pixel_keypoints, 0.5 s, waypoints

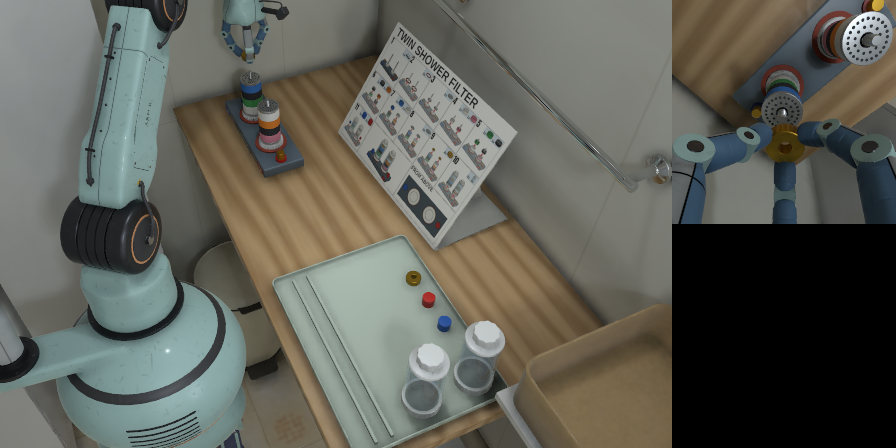R -197 -385 1530, -1 66 75, -74 50 -45, 23, tips 0 -19 146, 18 10 146, -17 11 146. Base. Camera 1950, 1 -66 -75

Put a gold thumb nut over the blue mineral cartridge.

R407171502416239500406246504t500516492i480488489m520488489 B500500500
